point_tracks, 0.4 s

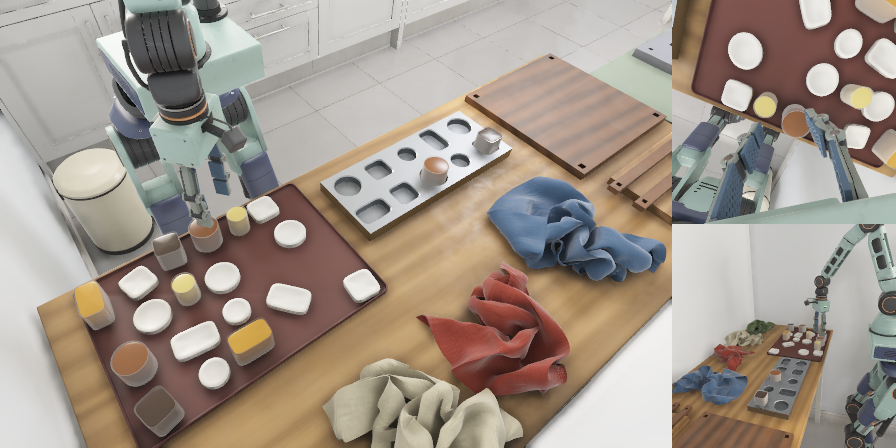R -206 -40 739, -1 62 78, -25 76 -60, 62. Base. Camera 669, 2 -62 -78
0: (194.5, 144.5, 0.645)
1: (221.5, 181.9, 0.764)
2: (201.2, 217.6, 0.714)
base: (0.000, 0.000, 0.000)

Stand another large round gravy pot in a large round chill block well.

0: (179.6, 162.9, 0.658)
1: (207.3, 197.0, 0.777)
2: (187.5, 233.1, 0.727)
